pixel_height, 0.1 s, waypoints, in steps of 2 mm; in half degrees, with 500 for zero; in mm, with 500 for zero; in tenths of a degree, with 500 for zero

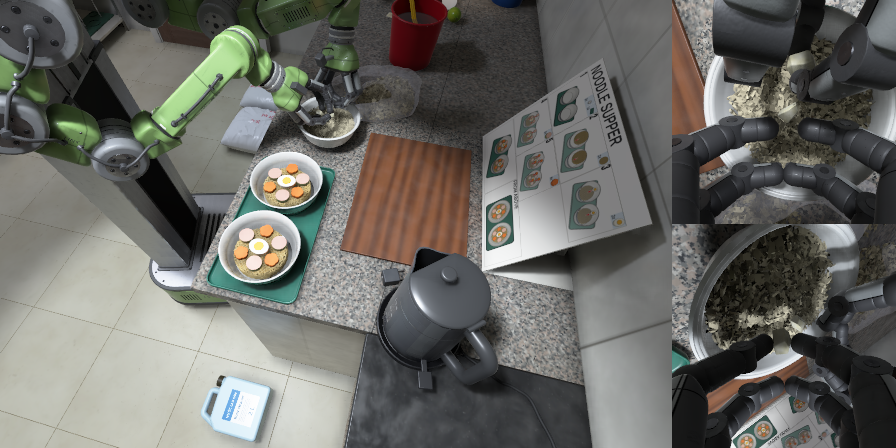R -25 574 668, 65 73 19, 37 -53 76, 12, tips 18 -15 146, 18 13 147, -18 8 144, -18 -8 144. L 9 596 719, -6 94 -34, -80 16 58, 12, tips 19 17 132, 18 -12 131, -18 -7 130, -18 7 130. Base. Camera 1488, 1 86 52, 100 -1 0

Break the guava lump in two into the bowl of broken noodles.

R322111459500500499508t500494500i500507499m500509500r500491500 L336103448499500500516t500510499i500489499m500485500r500515500 B500500500
